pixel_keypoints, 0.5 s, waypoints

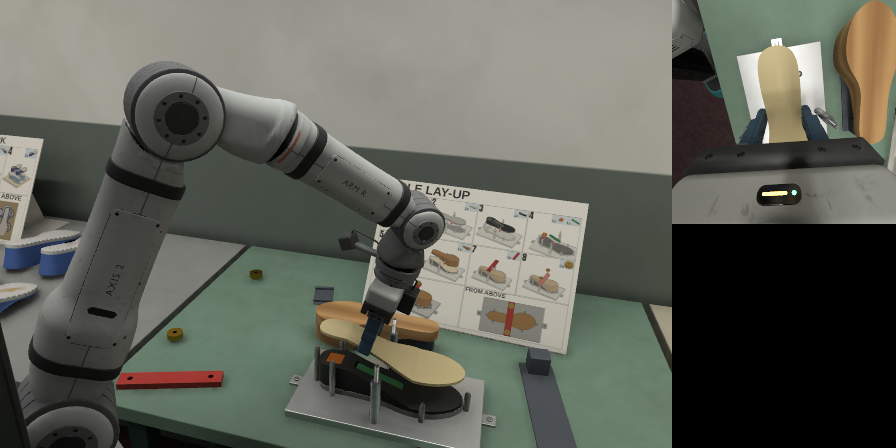R 57 186 897, -26 86 44, 35 -34 87, 49. Base. Camera 631, 2 -93 -38

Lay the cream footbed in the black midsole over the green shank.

R554613518527715520539683514
